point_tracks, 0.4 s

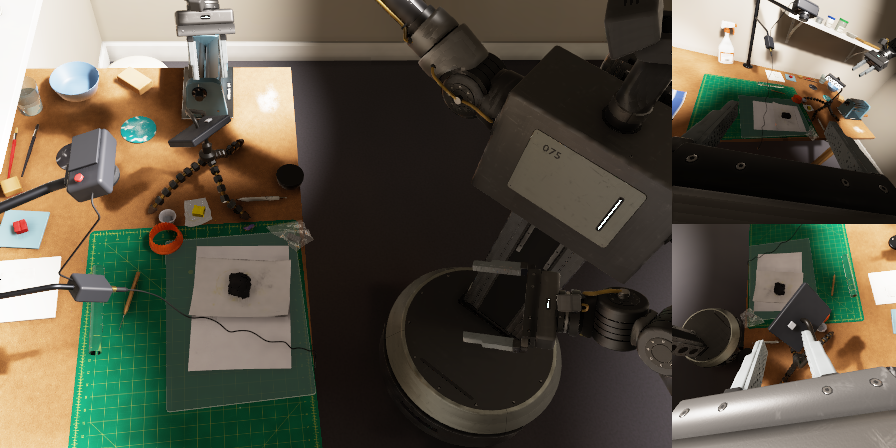R -255 -305 1283, 4 95 31, -96 13 -26, 45. L 219 121 996, -95 -9 29, 22 -87 45, 110. Camera 1270, 8 -55 -83
0: (202.5, 9.2, 1.246)
1: (225.1, 70.8, 1.291)
2: (192.6, 72.9, 1.274)
10: (555.6, 309.9, 0.961)
11: (479.9, 262.8, 1.025)
12: (469.8, 339.2, 0.967)

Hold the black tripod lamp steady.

0: (172.2, 18.0, 1.239)
1: (199.3, 75.7, 1.302)
2: (173.2, 81.3, 1.287)
10: (555.3, 310.2, 0.961)
11: (479.7, 263.0, 1.025)
12: (469.4, 339.5, 0.967)
